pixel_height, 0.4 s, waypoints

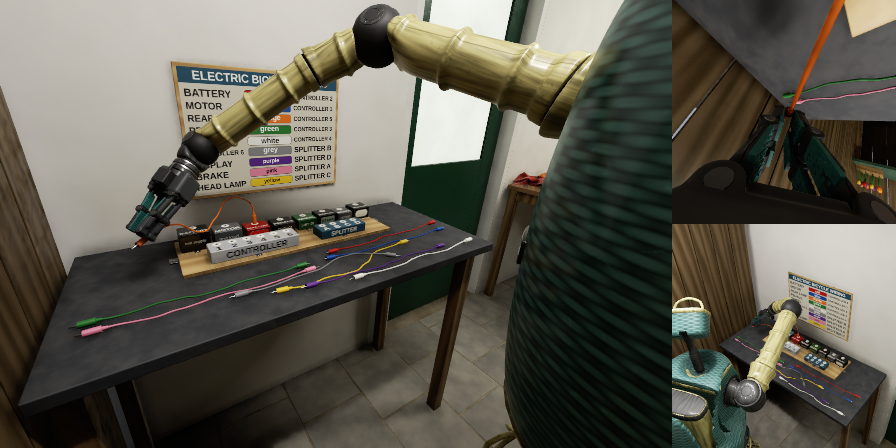R -405 261 594, -33 65 -68, 94 14 -32, 12. Base. Camera 408, 1 37 93, 100 -3 0

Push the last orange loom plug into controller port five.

R200231136546477501488 B500500500
